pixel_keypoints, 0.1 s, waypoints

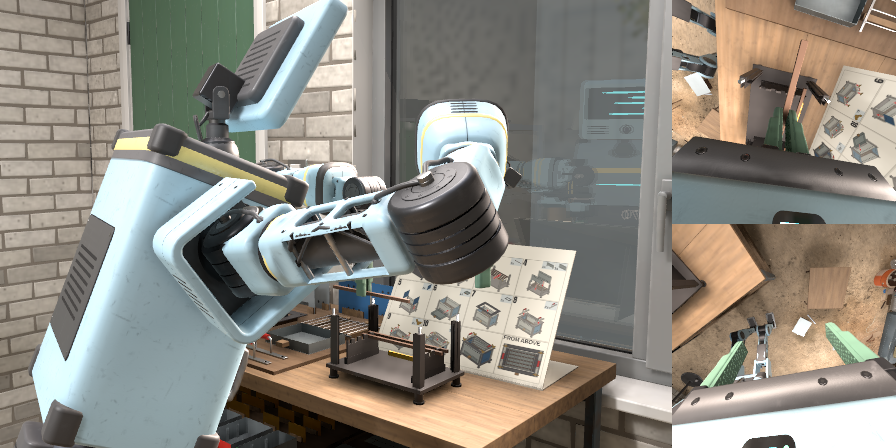R 171 69 971, 1 99 11, 46 10 -88, 110. L 59 141 1448, 0 99 12, 68 -9 73, 6. Base. Camera 482, 0 -99 -11

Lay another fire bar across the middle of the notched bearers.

R619446499591560499647582499 L541524481544607478539609482 B500500500
